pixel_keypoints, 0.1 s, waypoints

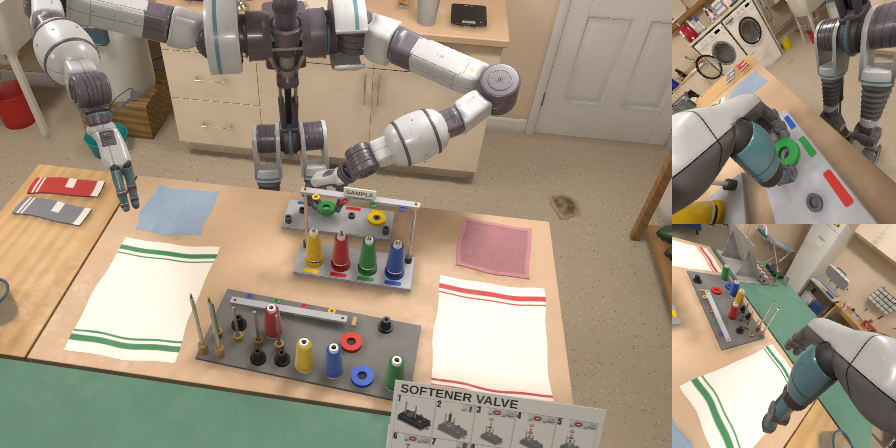R -538 -98 1585, -1 72 69, 38 64 -67, 119, tips 21 -14 152, 30 130 154, 6 130 155. L -30 -62 1957, -1 72 69, 95 23 -23, 50, tips 21 -22 153, 33 -91 154, 9 -93 154. Base. Camera 1372, 1 -72 -69

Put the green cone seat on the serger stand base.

R282386500288419500296467500t500500500 L490427502498473502483468501t500490499i499505499m500505499 B500501500
